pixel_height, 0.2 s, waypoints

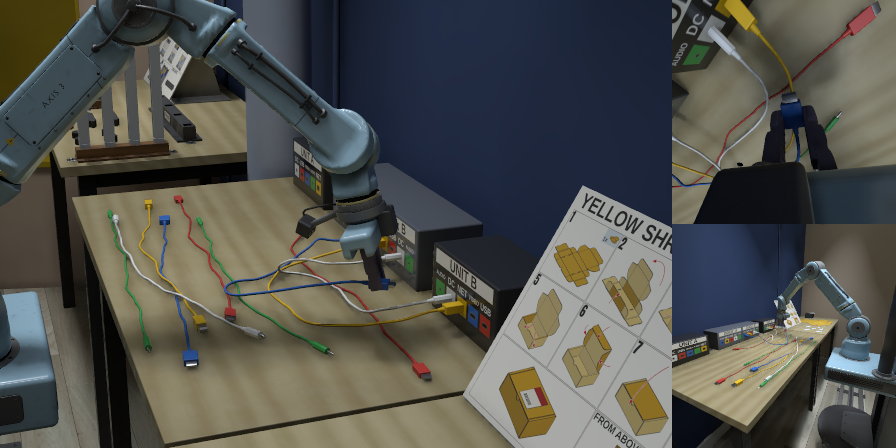R 61 517 1306, 25 97 -6, -19 -1 -98, 19. Base. Camera 608, 0 32 95, 100 0 0

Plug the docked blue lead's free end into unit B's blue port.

R400281089500481500481
